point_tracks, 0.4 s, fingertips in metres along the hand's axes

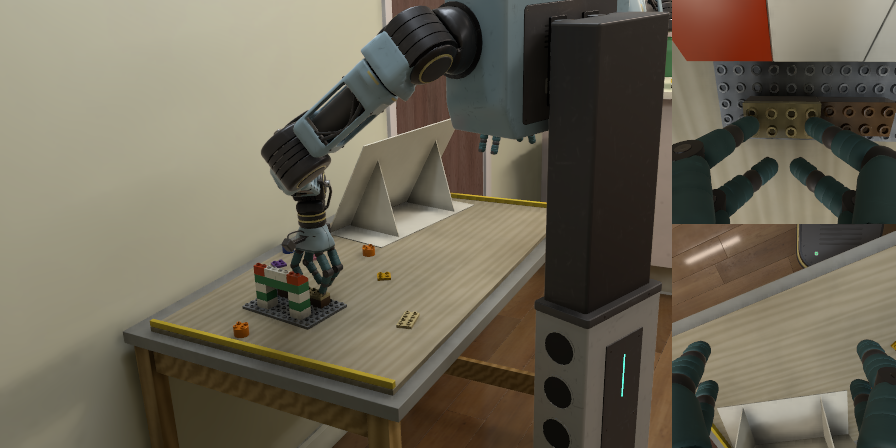R 402 -191 1768, 7 94 32, -80 25 -55, 112, tips 19 -66 131, 19 66 131, -19 66 131, -19 -66 131. L -38 128 1639, 9 95 29, -76 -13 63, 35, tips 19 24 129, 19 -27 131, -19 -12 128, -19 13 128. Base. Camera 1465, -7 -94 -32
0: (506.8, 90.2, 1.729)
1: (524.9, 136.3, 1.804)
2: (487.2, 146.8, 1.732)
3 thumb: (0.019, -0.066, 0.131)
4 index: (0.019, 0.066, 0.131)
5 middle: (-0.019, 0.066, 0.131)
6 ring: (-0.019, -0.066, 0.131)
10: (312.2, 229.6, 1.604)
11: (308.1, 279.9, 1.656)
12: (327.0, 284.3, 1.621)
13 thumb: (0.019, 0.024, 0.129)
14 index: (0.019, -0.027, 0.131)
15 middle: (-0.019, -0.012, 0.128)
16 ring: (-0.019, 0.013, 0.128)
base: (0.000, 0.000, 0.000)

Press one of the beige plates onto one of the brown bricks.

0: (506.0, 90.2, 1.730)
1: (524.2, 136.3, 1.805)
2: (486.5, 146.8, 1.732)
10: (317.3, 236.0, 1.597)
11: (312.4, 285.0, 1.652)
12: (326.2, 289.7, 1.627)
13 thumb: (0.019, 0.016, 0.129)
14 index: (0.019, -0.012, 0.128)
15 middle: (-0.019, -0.013, 0.128)
